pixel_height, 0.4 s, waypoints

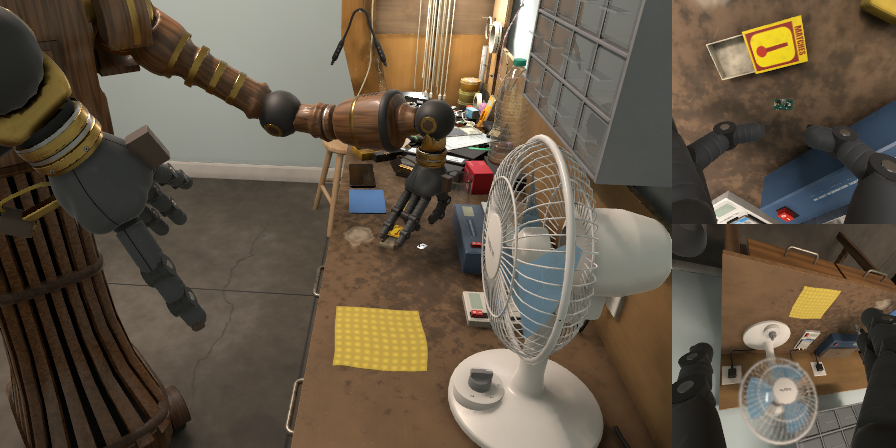R -149 281 433, 40 87 29, -32 -17 93, 126, tips 0 -76 145, 23 74 146, 0 74 146, -23 102 129. L 191 547 968, 0 100 0, 76 0 65, 31, tips 0 26 129, 23 -101 131, 0 -23 130, -23 -101 130. Camera 596, 0 49 87, 100 -1 0

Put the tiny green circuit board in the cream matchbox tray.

R181256315t500501500i500500500m500500500r500500501 L421246000500496500501t500500501i500498498m500500500r500498499
